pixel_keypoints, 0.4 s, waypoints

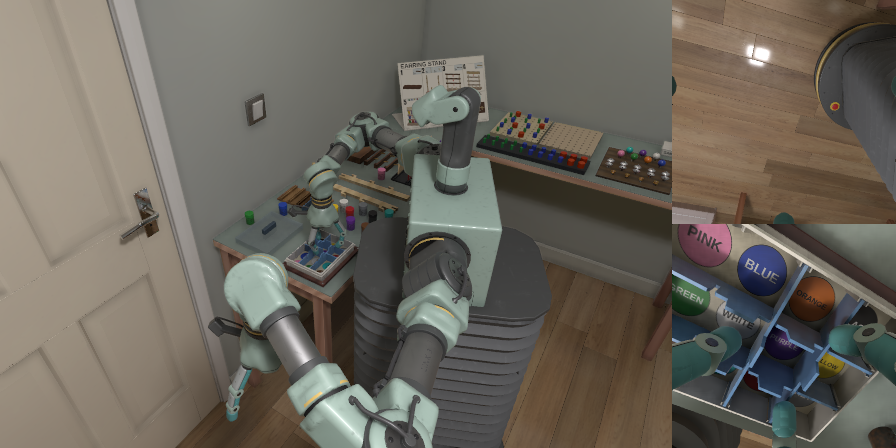R -37 60 1461, 3 80 60, 57 -50 64, 66, tips 0 -40 147, 36 21 147, -36 21 147. L -106 274 810, 2 80 60, -18 -59 79, 142, tips 0 82 147, 71 -41 147, -71 -41 147. Base. Camera 966, -2 -80 -60

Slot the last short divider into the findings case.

R483449527477501538490494512t500522500i482490500m518488500 L430668500434681500442801500 B500500500
